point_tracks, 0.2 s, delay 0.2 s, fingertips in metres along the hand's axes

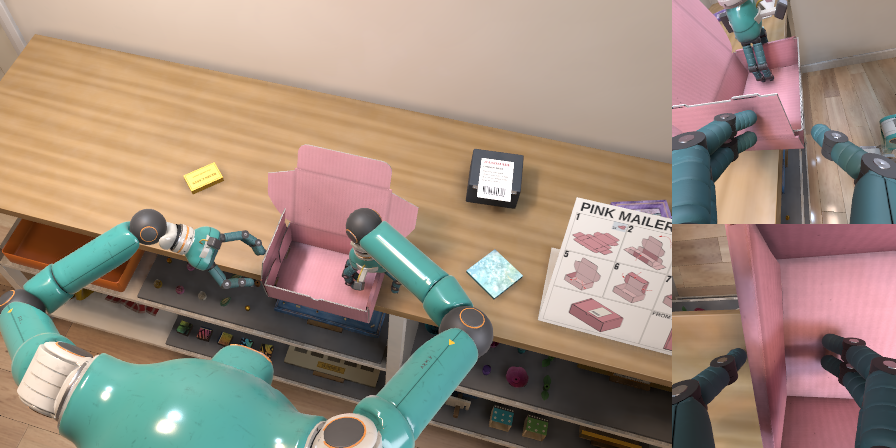R 87 134 1612, 14 55 82, -95 -17 27, 73, tips 0 -46 146, 12 44 147, -12 44 147. L -178 89 1537, 84 36 42, -27 93 -24, 53, tips 0 35 145, 12 -34 147, -12 -34 146. Base. Camera 1459, -4 -54 -84
0: (368.7, 255.3, 1.514)
1: (394.1, 287.2, 1.599)
2: (354.1, 279.1, 1.625)
3 thumb: (0.000, -0.046, 0.146)
4 index: (0.012, 0.044, 0.147)
5 middle: (-0.012, 0.044, 0.147)
10: (199.7, 245.5, 1.487)
11: (246.1, 281.0, 1.529)
12: (256.4, 248.8, 1.546)
13 thumb: (0.000, 0.035, 0.145)
14 index: (0.012, -0.034, 0.147)
15 middle: (-0.012, -0.034, 0.146)
base: (0.000, 0.000, 0.000)

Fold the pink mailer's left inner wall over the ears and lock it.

0: (367.2, 257.5, 1.524)
1: (395.9, 290.0, 1.606)
2: (352.0, 281.4, 1.637)
4 index: (0.012, 0.056, 0.147)
5 middle: (-0.012, 0.053, 0.147)
10: (221.3, 225.7, 1.487)
11: (250.1, 271.5, 1.544)
12: (273.0, 246.2, 1.546)
13 thumb: (0.000, 0.036, 0.146)
14 index: (0.012, -0.035, 0.147)
15 middle: (-0.012, -0.035, 0.146)
